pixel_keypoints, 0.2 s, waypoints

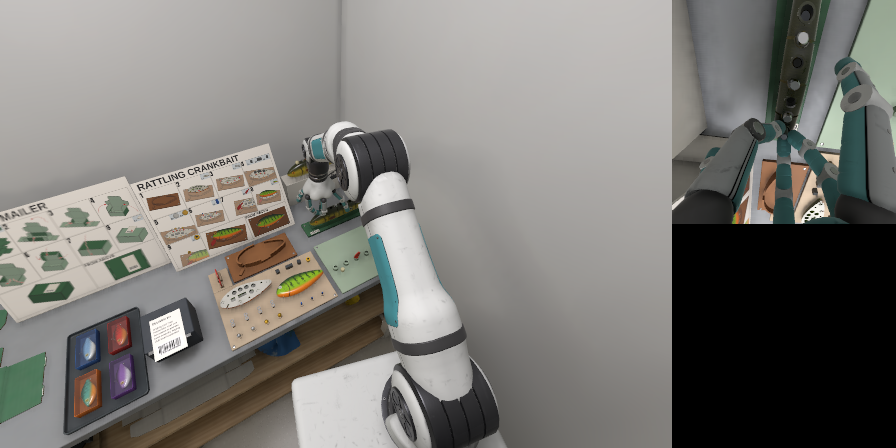R -55 -50 1018, 0 65 76, -27 73 -63, 7, tips 0 -11 147, 89 -29 145, 7 9 147, -7 9 147, -90 -29 145. Base. Camera 814, 0 -65 -76

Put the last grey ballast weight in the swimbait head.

R482439500485471503482483497t500500499i500500500m501501499r500501500l500500500 B500500500
